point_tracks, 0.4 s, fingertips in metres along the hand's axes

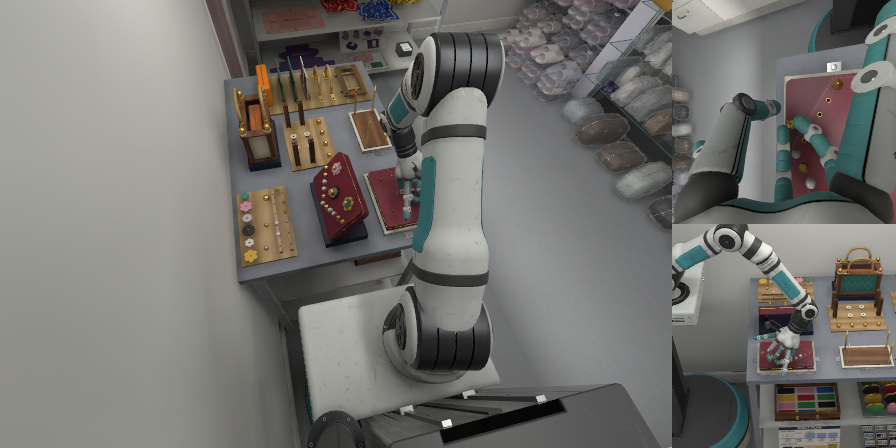R 267 -84 911, 42 78 46, -54 -19 82, 24, tips 0 -20 146, 113 -37 129, 12 15 147, -12 16 147, -109 -35 133. Base. Head -12 60. Camera 825, 0 -50 -87
0: (409.8, 161.4, 0.856)
1: (427.5, 196.4, 0.893)
2: (416.4, 194.8, 0.929)
3 thumb: (0.000, -0.020, 0.146)
4 index: (0.113, -0.037, 0.129)
5 middle: (0.012, 0.015, 0.147)
6 ring: (-0.012, 0.016, 0.147)
7 little: (-0.109, -0.035, 0.133)
base: (0.000, 0.000, 0.000)
head: (-0.207, 1.048)

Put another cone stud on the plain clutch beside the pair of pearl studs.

0: (410.4, 160.0, 0.851)
1: (427.8, 195.3, 0.889)
2: (417.3, 193.8, 0.923)
5 middle: (0.008, 0.015, 0.145)
6 ring: (-0.010, 0.015, 0.147)
7 little: (-0.113, -0.036, 0.129)
